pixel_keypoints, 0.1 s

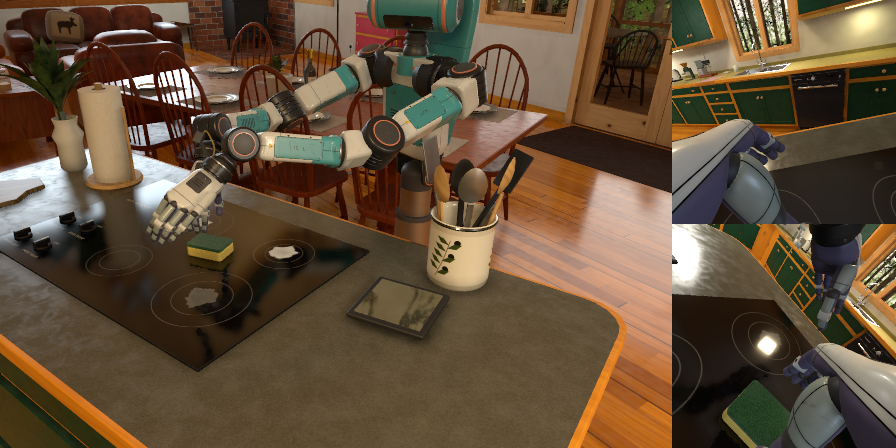R -298 -12 1307, 3 91 42, -20 41 -89, 86, tips 15 -3 122, 21 98 121, 4 98 123, -12 99 120, -28 97 101. L -341 1 1122, -48 74 48, 40 -30 87, 86, tips 15 3 122, 21 -98 121, 4 -98 123, -12 -99 119, -28 -97 101. Camera 650, 1 -90 -44

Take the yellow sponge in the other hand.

R369424499383481502364510497t500500500i500500500m500499500r500500500l500500500 L354432501351487503315513498t500500500i500499500m500500500r500500500l500500500
